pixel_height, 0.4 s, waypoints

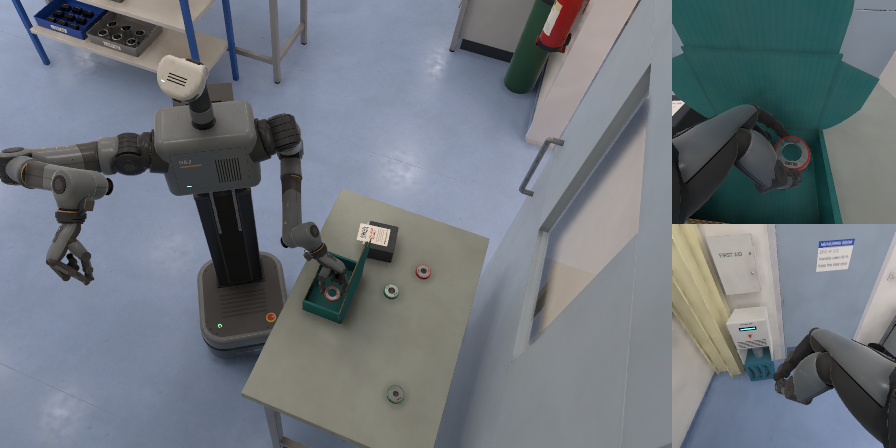R -534 1134 586, 46 77 -44, -70 1 -71, 0, tips 15 37 123, 24 48 124, 6 44 69, -13 41 61. L 70 1628 820, -6 81 -58, -100 -8 -1, 30, tips 17 -15 124, 26 -78 125, 6 -45 64, -14 -43 56. Base. Camera 1712, 4 83 56, 100 -5 0

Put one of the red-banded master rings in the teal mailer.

R083278578500500500501t501503499i500502500m500500500r500500501 L331297029501500500484t504474495i498526494m500501501r500501501 B500500500
